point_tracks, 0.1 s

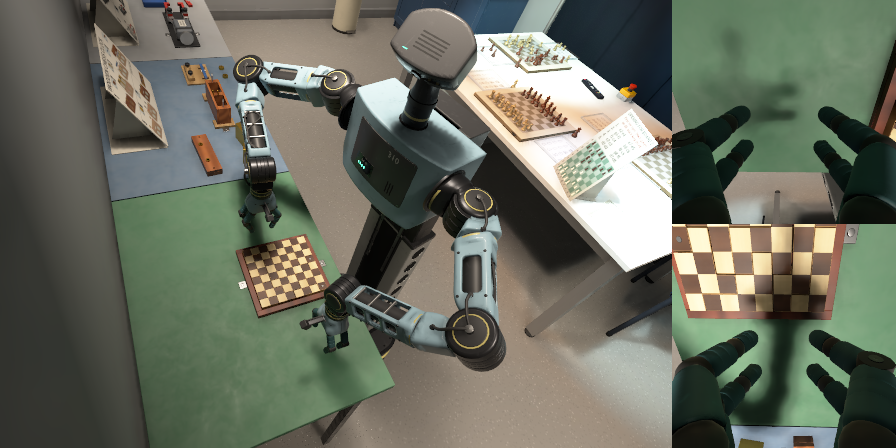R -231 -5 1230, -17 62 77, -89 23 -38, 45, tips 19 -31 131, 19 30 131, -19 30 131, -19 -30 131. L -23 293 1082, -18 63 76, -40 -75 52, 60, tips 19 38 131, 19 -38 131, -19 -38 131, -19 38 131. Base. Camera 1101, 18 -62 -76
0: (259.8, 194.9, 1.138)
1: (269.1, 219.0, 1.242)
2: (248.5, 223.9, 1.218)
3: (0.019, -0.031, 0.131)
4: (0.019, 0.030, 0.131)
5: (-0.019, 0.030, 0.131)
6: (-0.019, -0.030, 0.131)
10: (334.4, 312.3, 0.991)
11: (320.6, 319.8, 1.103)
12: (332.3, 346.6, 1.061)
13: (0.019, 0.038, 0.131)
14: (0.019, -0.038, 0.131)
15: (-0.019, -0.038, 0.131)
16: (-0.019, 0.038, 0.131)
base: (0.000, 0.000, 0.000)

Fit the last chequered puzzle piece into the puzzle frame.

done
